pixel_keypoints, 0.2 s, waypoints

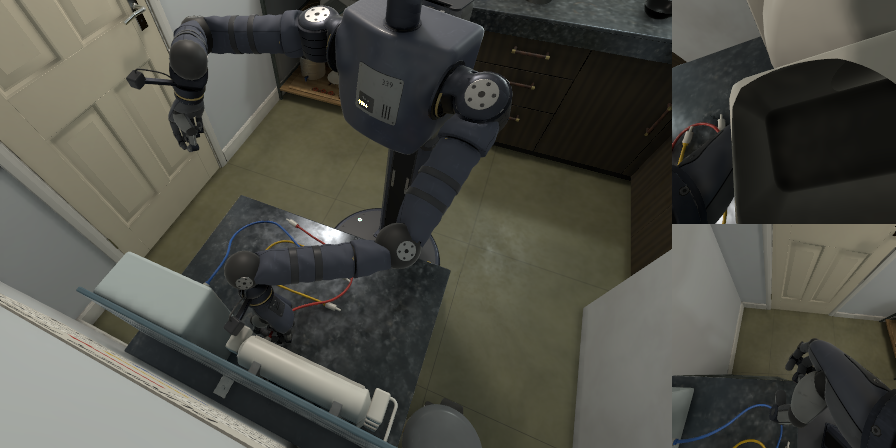R -352 -172 852, 8 90 42, -63 -28 72, 20, tips 17 23 106, 17 71 108, 6 44 74, -10 40 66, -21 39 59. L -160 260 811, -41 64 65, -91 -37 -21, 0, tips 14 -43 104, 18 -60 107, 7 -45 63, -10 -42 57, -22 -42 51. Base. Camera 855, -4 -56 -83

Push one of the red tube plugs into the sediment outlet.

R339317498355397496349393502t500500500i500500500m500500499r500500499l500500500 L447638491424672491433677490t508479481i507531479m500500500r500500500l501501500 B500500500
